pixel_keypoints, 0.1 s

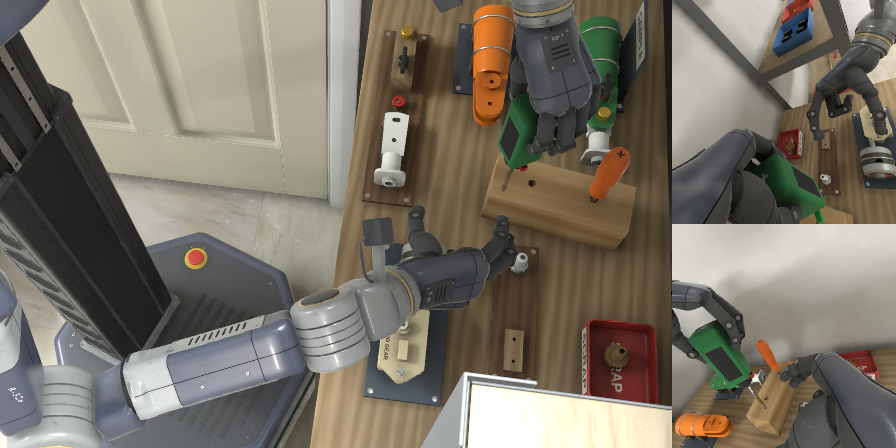R 143 -2 995, 17 -56 81, 98 19 -7, 81, tips 15 -1 124, 24 95 125, 6 95 125, -10 40 66, -21 39 60. L 218 -112 972, -1 41 91, -38 -85 37, 36, tips 14 -21 124, 21 -72 126, 4 -73 125, -13 -66 122, -28 -67 110. Base. Camera 1935, 1 -41 -91

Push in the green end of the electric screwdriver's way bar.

R615587502579475499668500498t500500500i500501500m500500500r500500500l500500500 L704268497670338494692379500t502470491i499520495m500510497r500501500l500500500
